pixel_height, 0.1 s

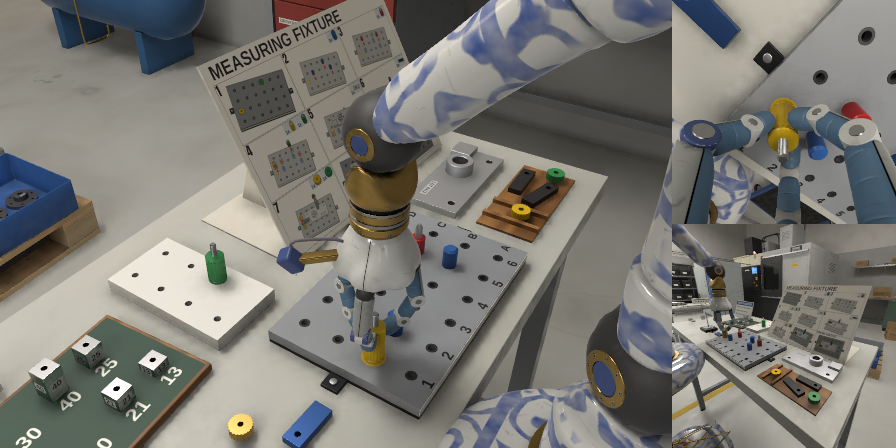R 38 527 509, -1 100 -1, 33 1 94, 18, tips 0 -17 146, 15 4 145, -12 14 146. Base. Camera 593, 0 60 80, 100 1 0

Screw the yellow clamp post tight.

R373329066500501500502t500499500i501501500m499500500 B500500500
